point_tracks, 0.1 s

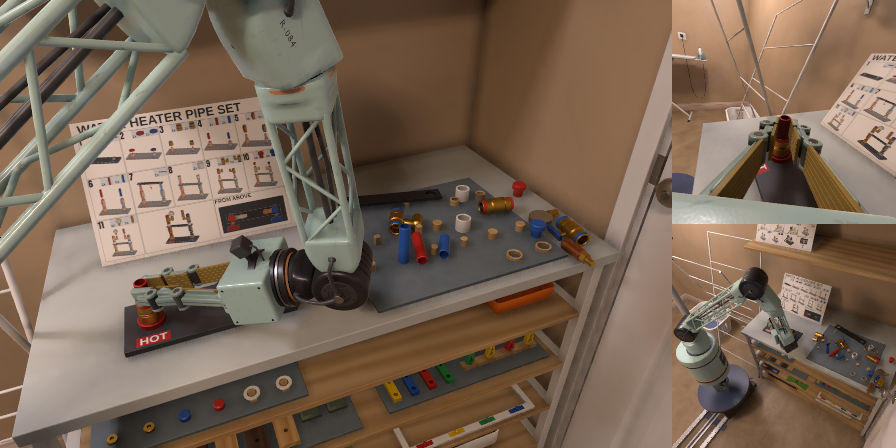R -310 111 820, -95 12 29, 18 -55 81, 21. Base. Camera 623, -4 -83 -55
0: (213.5, 283.1, 0.785)
1: (145.0, 297.1, 0.803)
2: (156.8, 281.1, 0.837)
base: (0.000, 0.000, 0.000)

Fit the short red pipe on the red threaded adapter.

0: (213.3, 285.0, 0.789)
1: (148.9, 295.9, 0.817)
2: (154.7, 288.1, 0.833)
